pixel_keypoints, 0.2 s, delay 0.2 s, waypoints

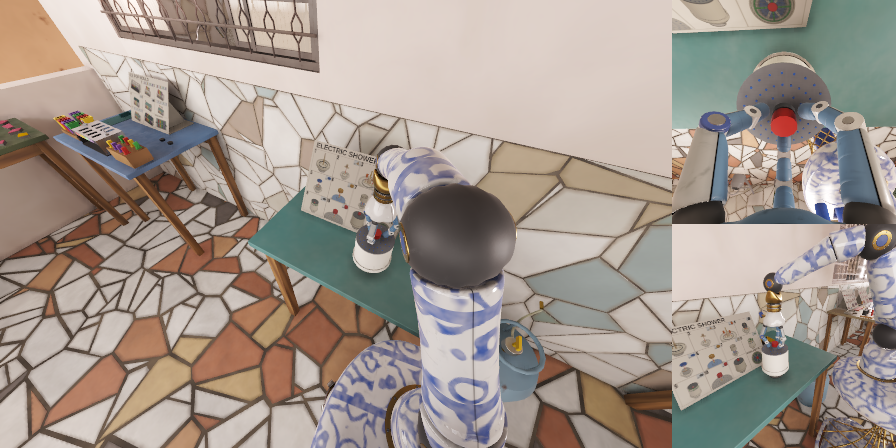R 124 29 689, -1 67 74, 49 65 -58, 38, tips 0 -28 147, 23 13 146, -23 13 147. Base. Camera 1527, 0 -66 -75

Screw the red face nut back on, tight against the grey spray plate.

R545469499529508484550515515t500500500i500501500m500500500 B500500500
